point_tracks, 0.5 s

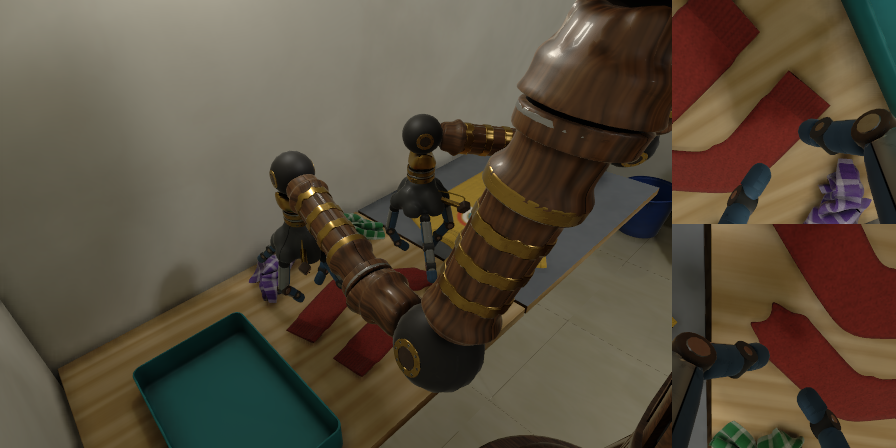R 200 45 1064, 8 82 57, -100 9 0, 43, tips 0 -32 178, 145 0 158, 0 31 178, -145 0 158. L -59 137 965, 8 82 57, -61 49 -62, 43, tips 0 31 179, 144 0 159, 0 -31 179, -145 0 158. Base. Camera 778, -8 -82 -57
0: (418.8, 199.8, 0.996)
1: (430.3, 240.5, 1.064)
2: (404.4, 242.9, 1.065)
3: (0.000, -0.032, 0.178)
4: (0.145, 0.000, 0.158)
5: (0.000, 0.031, 0.178)
6: (-0.145, 0.000, 0.158)
10: (301.9, 242.2, 0.897)
11: (298.9, 293.9, 0.946)
12: (317.5, 277.4, 0.985)
13: (0.000, 0.031, 0.179)
14: (0.144, 0.000, 0.159)
15: (0.000, -0.031, 0.179)
16: (-0.145, 0.000, 0.158)
base: (0.000, 0.000, 0.000)

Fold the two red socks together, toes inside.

0: (416.7, 213.6, 1.018)
1: (428.4, 252.5, 1.086)
2: (402.6, 255.1, 1.086)
3: (0.000, -0.032, 0.179)
4: (0.146, 0.000, 0.158)
5: (0.000, 0.032, 0.178)
6: (-0.146, 0.000, 0.158)
10: (301.8, 256.6, 0.918)
11: (298.7, 306.5, 0.967)
12: (317.2, 289.6, 1.007)
13: (0.000, 0.032, 0.179)
14: (0.147, 0.000, 0.156)
15: (0.000, -0.032, 0.178)
16: (-0.146, 0.000, 0.158)
